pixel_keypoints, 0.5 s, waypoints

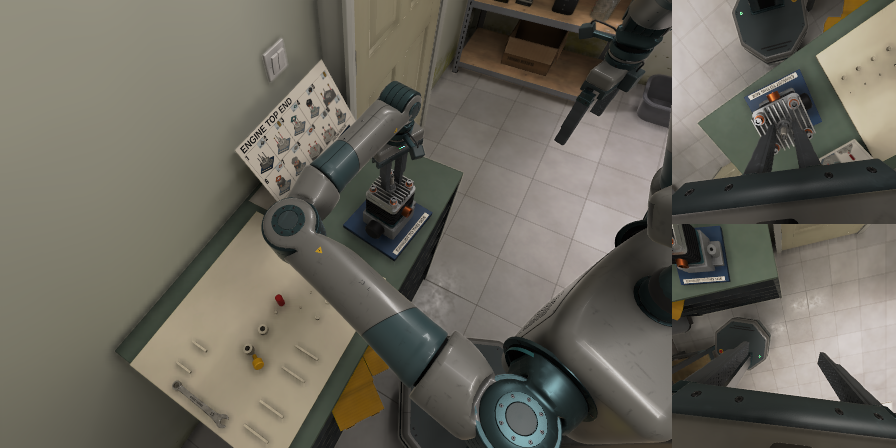R 567 -233 870, 7 52 85, 78 -56 28, 128. L 145 -111 980, 7 52 85, -84 50 -23, 30. Base. Camera 988, -6 -51 -86

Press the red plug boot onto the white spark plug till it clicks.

R770284500722372500760327500 L555348394544410406561396407 B500500500
